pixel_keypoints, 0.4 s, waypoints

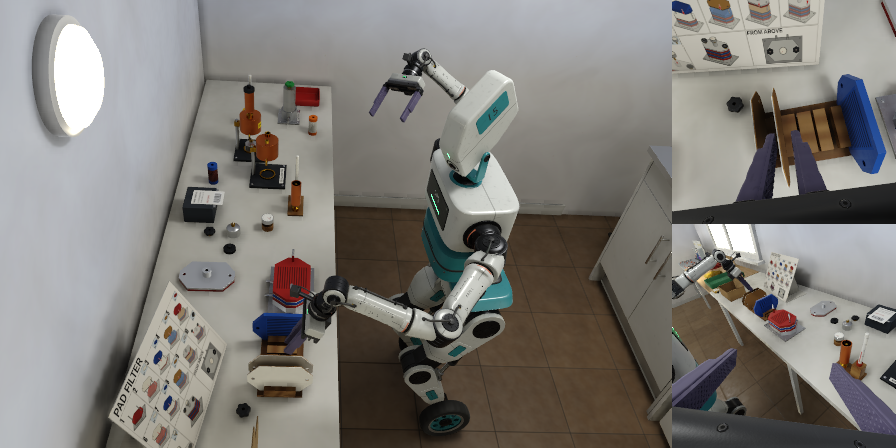R 185 -389 2153, -49 84 -23, -74 -26 62, 128. L -128 335 1671, -49 65 58, 1 -66 75, 21. Base. Camera 1553, 7 -73 -68

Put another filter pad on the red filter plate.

R566297500 L472648495453674496453693496 B501500499
